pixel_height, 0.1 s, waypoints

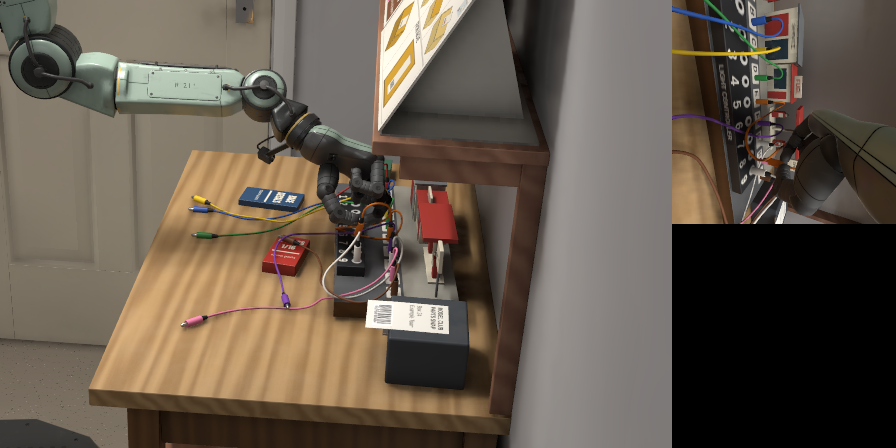R 83 763 1574, 23 64 -73, 95 0 31, 0, tips 22 42 129, 25 64 132, 8 54 76, -14 51 67. Camera 866, 2 44 90, 100 -5 0

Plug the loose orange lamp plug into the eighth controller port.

R363224103500500500500t500506498i500495497m500500500r500500499
